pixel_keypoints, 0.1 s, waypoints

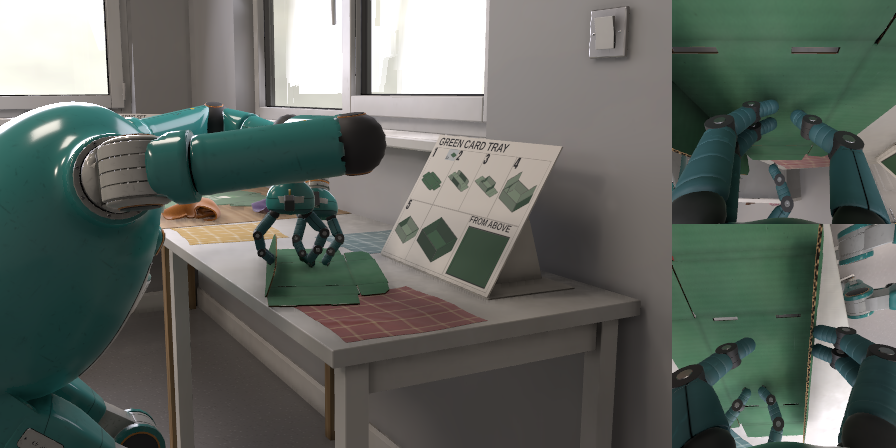R -86 65 1473, -1 99 17, -100 0 -8, 60, tips 0 -40 138, 12 38 139, -12 37 139. L -37 71 1608, 4 95 -31, 100 -3 3, 14, tips 0 16 145, 12 -14 145, -12 -15 147. Base. Camera 365, -1 -99 -17

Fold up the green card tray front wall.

R449457501469551500430551500t500500500i500499500m500498500 L478478502490561502468561501t500500500i500475507m500500499 B500500500
